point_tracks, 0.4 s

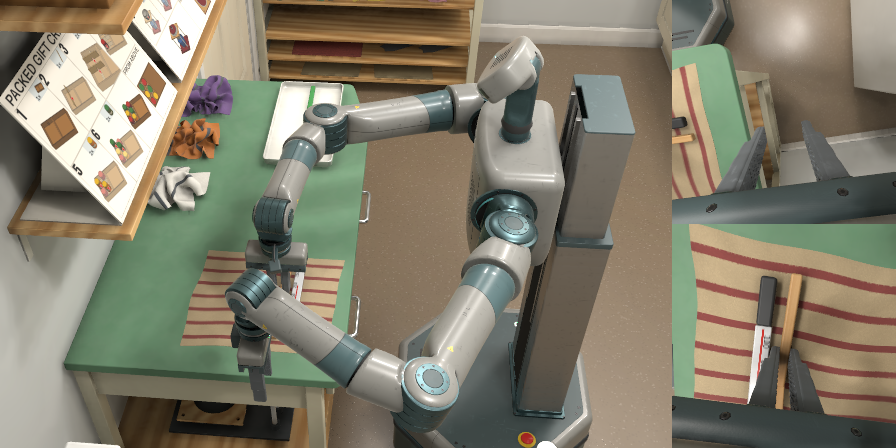R -125 171 1828, 1 73 69, -99 -6 8, 13. L -143 309 1570, 2 73 68, -11 68 -72, 50. Base. Camera 2195, -2 -73 -69
0: (276.4, 261.7, 1.745)
1: (286.9, 298.8, 1.827)
2: (272.5, 297.8, 1.829)
10: (256.7, 343.2, 1.488)
11: (258.7, 396.8, 1.545)
12: (264.8, 367.2, 1.596)
base: (0.000, 0.000, 0.000)

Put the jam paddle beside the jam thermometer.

0: (276.7, 261.6, 1.746)
1: (289.7, 298.9, 1.826)
2: (270.4, 297.6, 1.830)
10: (256.6, 343.3, 1.488)
11: (258.6, 396.9, 1.545)
12: (264.8, 367.3, 1.596)
